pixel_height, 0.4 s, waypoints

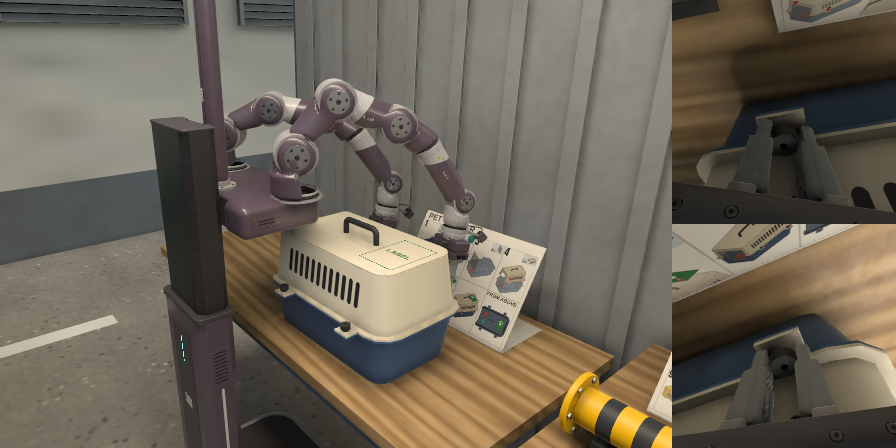R 290 612 1261, -16 98 -13, 46 -4 -89, 24. L 128 615 1463, -17 98 -11, 29 -6 -95, 24. Base. Camera 780, 0 33 94, 100 0 0

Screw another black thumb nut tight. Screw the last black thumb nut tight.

R442279169510437508515 L377251166510435508515 B500500500
